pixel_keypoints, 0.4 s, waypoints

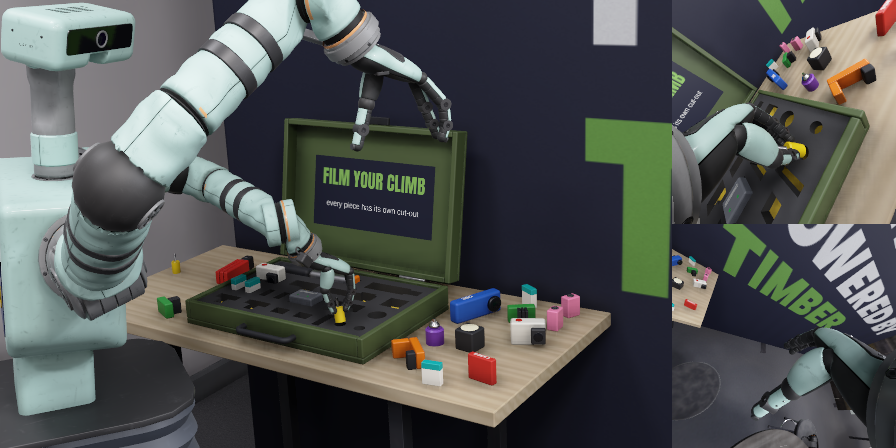R 71 -99 1201, 7 96 29, 94 -15 30, 81, tips 13 -10 103, 18 89 104, 3 90 105. L 6 151 1943, 8 97 25, -86 19 -48, 11, tips 13 -27 105, 18 -50 105, 3 -52 106. Base. Camera 780, -6 -96 -29

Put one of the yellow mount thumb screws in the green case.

R556210500 L497533501497628503506624501t500488496i500506498m500507497 B500500500
